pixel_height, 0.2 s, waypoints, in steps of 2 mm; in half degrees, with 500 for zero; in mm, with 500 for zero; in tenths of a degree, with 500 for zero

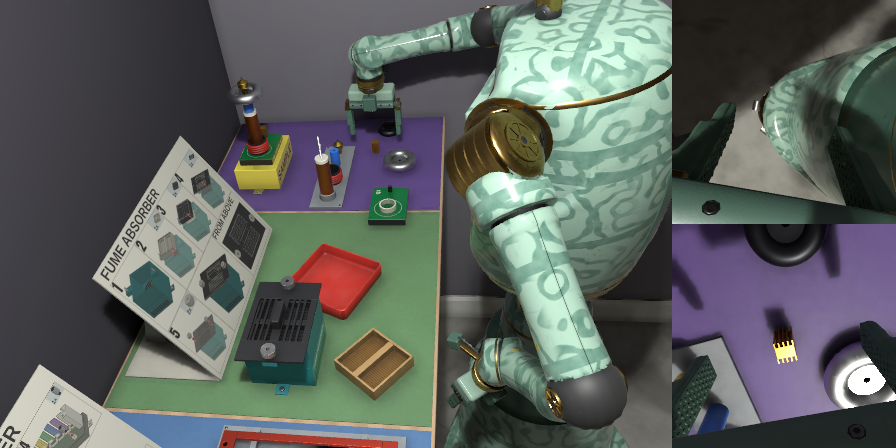R -7 856 1404, 1 100 0, 98 -1 -20, 110. L 128 1078 741, -22 91 36, 86 1 52, 71. Base. Camera 1750, -8 64 77, 99 13 0

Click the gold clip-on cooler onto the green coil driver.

R374132443499500501460 L468391336 B500500500
